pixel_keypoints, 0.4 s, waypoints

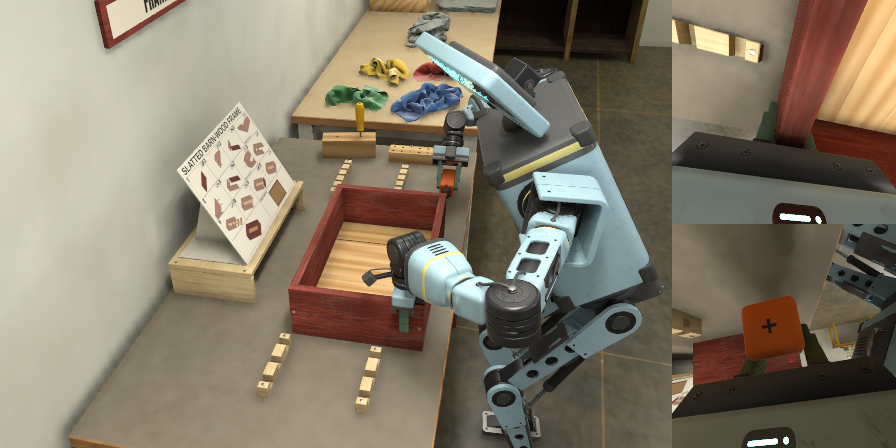R 347 -121 2073, -16 96 -25, 97 11 -21, 42. L 160 230 1545, 3 84 55, 23 -54 81, 19. Base. Camera 1117, -3 -84 -55

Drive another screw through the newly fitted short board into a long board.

R614391495602443493618445494 L570582504568639499567647509 B500500500
